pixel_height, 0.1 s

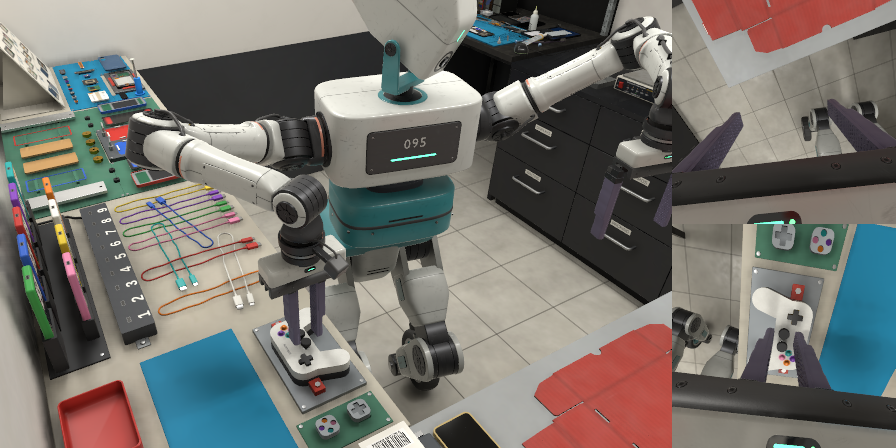R -50 687 667, 0 100 0, -87 0 -49, 30. L 540 591 842, 0 100 0, -96 0 -29, 128. Base. Camera 766, 0 57 82, 100 0 0

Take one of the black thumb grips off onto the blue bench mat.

R305336064500500500500 B500500500
